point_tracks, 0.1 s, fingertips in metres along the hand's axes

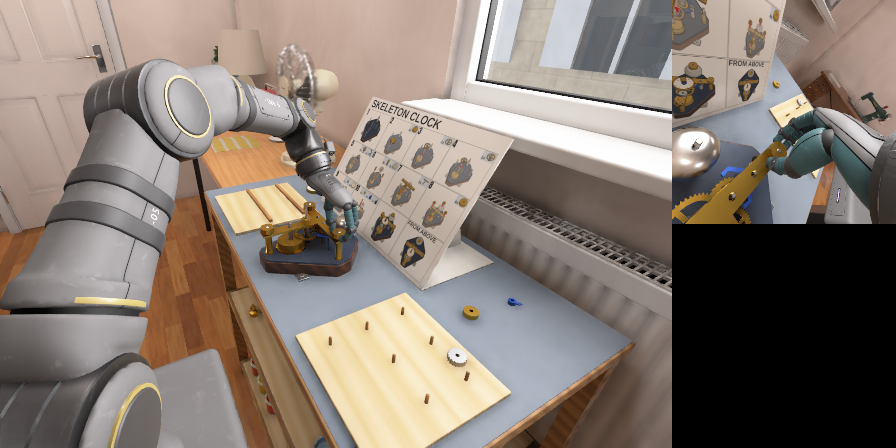R 6 15 654, 0 87 50, 69 36 -63, 18, tips 13 23 105, 21 54 105, 5 54 105. Base. Camera 428, 1 -87 -50
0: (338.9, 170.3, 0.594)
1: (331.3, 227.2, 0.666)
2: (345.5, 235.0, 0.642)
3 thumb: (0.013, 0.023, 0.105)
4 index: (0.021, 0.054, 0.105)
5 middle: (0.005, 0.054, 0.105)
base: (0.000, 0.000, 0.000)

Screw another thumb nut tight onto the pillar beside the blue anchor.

0: (338.8, 169.9, 0.593)
1: (333.6, 228.4, 0.660)
2: (342.9, 233.2, 0.645)
3 thumb: (0.013, 0.024, 0.104)
4 index: (0.020, 0.053, 0.105)
